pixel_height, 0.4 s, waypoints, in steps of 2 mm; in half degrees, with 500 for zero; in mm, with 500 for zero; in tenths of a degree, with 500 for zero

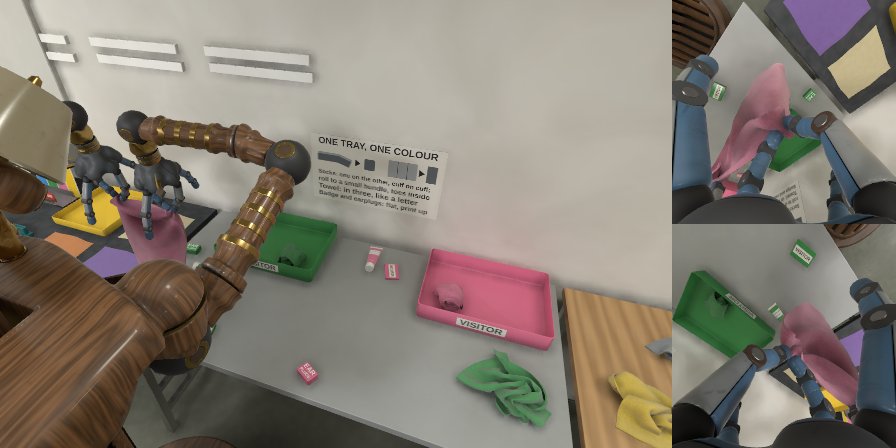R -497 670 987, 5 99 15, -94 0 34, 2, tips 0 0 176, 115 0 177, -1 22 176, -115 0 177. L -698 669 1059, 6 99 16, -94 0 35, 6, tips 0 11 178, 115 0 177, -1 -14 179, -128 0 172. Base. Camera 1908, 0 60 80, 100 1 0

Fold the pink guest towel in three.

R173204624500501499498t500511492i500500500m501484491r500500500 L116192624500500500494t500487492i500500500m501523486r499500500 B500500500
